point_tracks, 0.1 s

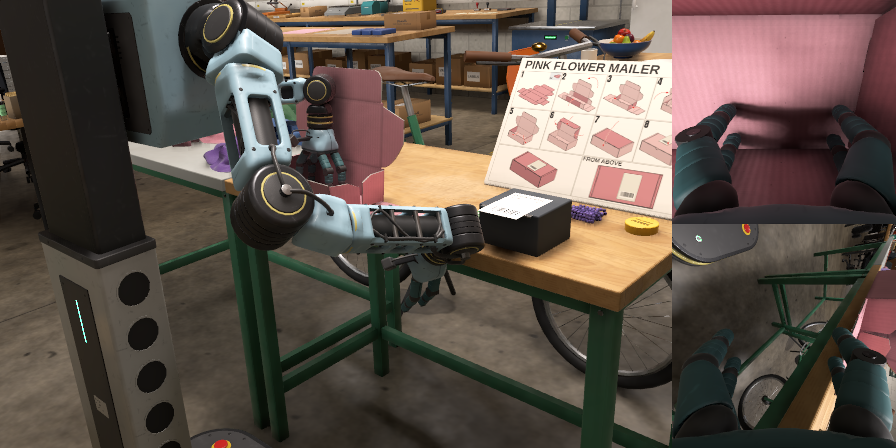R 123 88 1193, -29 35 89, -32 -91 25, 104, tips 18 -61 132, 19 59 133, -19 60 132, -19 -60 133. L -37 -92 1533, -1 96 28, -63 -23 75, 100, tips 19 58 131, 19 -58 131, -19 -59 131, -19 59 131. Base. Camera 1282, -7 -93 -35
0: (430.5, 250.8, 1.086)
1: (414.7, 303.4, 1.177)
2: (390.9, 240.2, 1.209)
3: (0.018, -0.061, 0.132)
4: (0.019, 0.059, 0.133)
5: (-0.019, 0.060, 0.132)
6: (-0.019, -0.060, 0.133)
10: (319.1, 132.8, 1.499)
11: (304.0, 179.4, 1.578)
12: (335.2, 188.7, 1.488)
13: (0.019, 0.058, 0.131)
14: (0.019, -0.058, 0.131)
15: (-0.019, -0.059, 0.131)
16: (-0.019, 0.059, 0.131)
base: (0.000, 0.000, 0.000)

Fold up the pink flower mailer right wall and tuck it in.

0: (428.8, 259.3, 1.105)
1: (413.3, 310.4, 1.196)
2: (390.0, 248.4, 1.227)
3: (0.018, -0.059, 0.131)
4: (0.019, 0.058, 0.131)
5: (-0.019, 0.059, 0.131)
6: (-0.019, -0.059, 0.131)
10: (319.8, 136.0, 1.503)
11: (304.1, 182.3, 1.581)
12: (335.3, 191.8, 1.491)
13: (0.018, 0.058, 0.131)
15: (-0.019, -0.057, 0.132)
16: (-0.019, 0.053, 0.132)
